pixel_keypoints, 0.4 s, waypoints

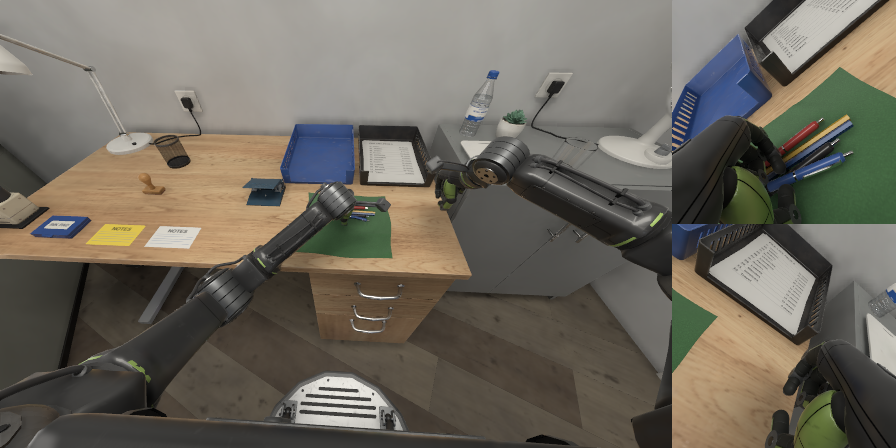R 281 -58 610, -1 67 74, 8 -74 67, 7, tips 18 31 107, 18 63 108, 6 44 74, -10 40 66, -22 39 59. L 30 -23 687, 2 57 82, -9 82 -56, 4, tips 17 -33 107, 18 -60 108, 6 -45 66, -10 -41 58, -21 -41 52. Base. Camera 1230, 0 -67 -74

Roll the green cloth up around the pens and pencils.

R619410500602472500600462500t500500500i500500500m500500500r500500500l500500500 L509446497508493494509480502t500502500i499497500m500501506r500500505l500502505
